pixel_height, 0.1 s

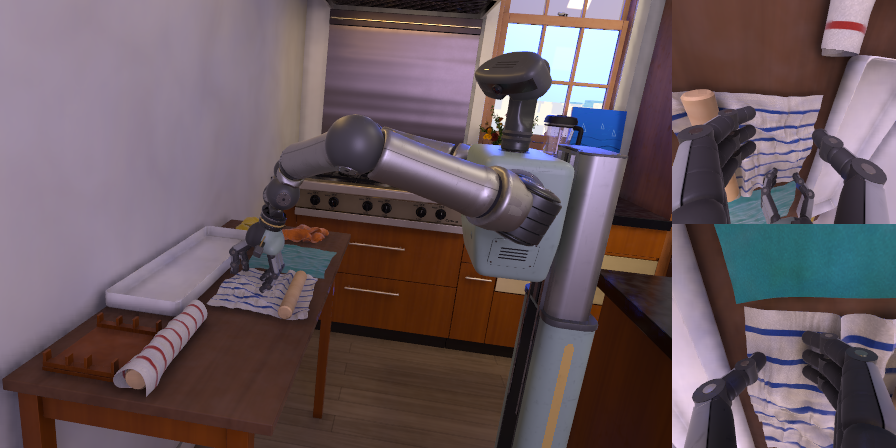R -190 521 1322, -21 98 3, 97 21 -14, 41, tips 0 -30 145, 23 29 146, 0 29 146, -23 29 147. L -170 452 1104, -30 94 15, -94 -32 10, 65, tips 0 42 145, 23 -40 146, 0 -40 146, -23 -41 146. Base. Camera 545, 2 27 96, 100 -8 0

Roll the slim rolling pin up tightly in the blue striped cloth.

R251269023501500503501t500500500i500500500m500500500r500501500 L260276092494501490501t500500500i500500500m500500500r500500500
